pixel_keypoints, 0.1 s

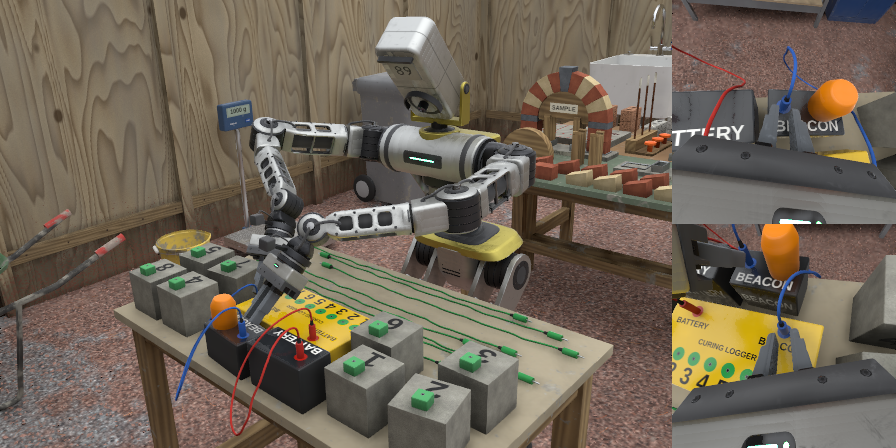R -161 145 1426, -23 91 -35, -93 -10 36, 18. L -162 182 1277, -57 82 -8, -49 -26 83, 16. Base. Camera 724, -5 -93 -35

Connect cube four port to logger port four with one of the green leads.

R444496506440573510422568509 L462534499427606504434615498 B500500500
